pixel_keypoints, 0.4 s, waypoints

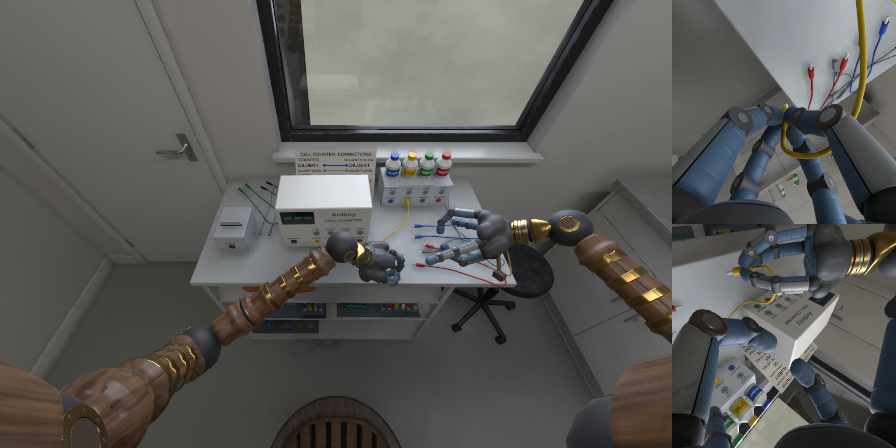R 296 43 771, -78 12 62, -30 -93 -20, 29, tips 0 -24 163, 144 0 160, 0 24 163, -143 0 160. L 192 153 889, 62 34 70, -26 -76 59, 8, tips 0 14 179, 13 -1 180, 0 -14 179, -14 0 180. Base. Head 0 50. Camera 1741, 0 -64 -77

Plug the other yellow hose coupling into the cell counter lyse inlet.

R648535546602544521602516524t500500500i503500497m500501500r497500497 L539545467556552473558559480t500488494i482500490m500517491r518500490
